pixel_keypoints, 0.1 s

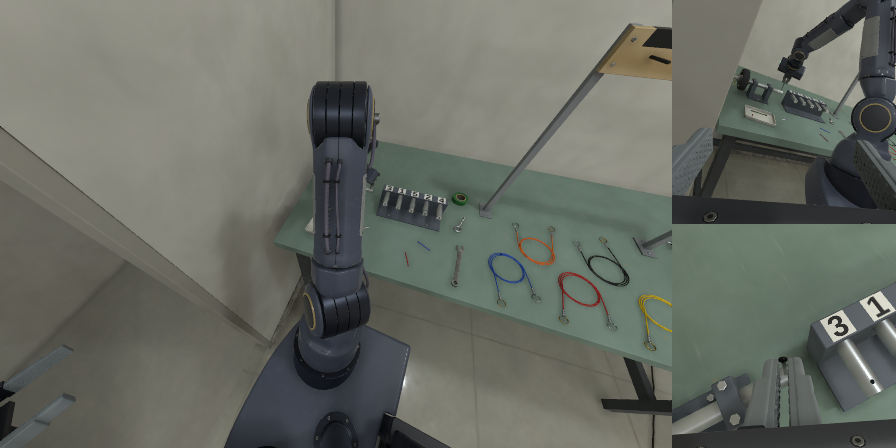R 130 -171 848, 44 9 90, 74 53 -42, 6. L -434 240 352, 62 -58 53, 75 24 -62, 110. Camera 1509, 0 -60 -80

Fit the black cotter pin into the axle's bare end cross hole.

R522418502531431499535434504 L123853500224772500225689500
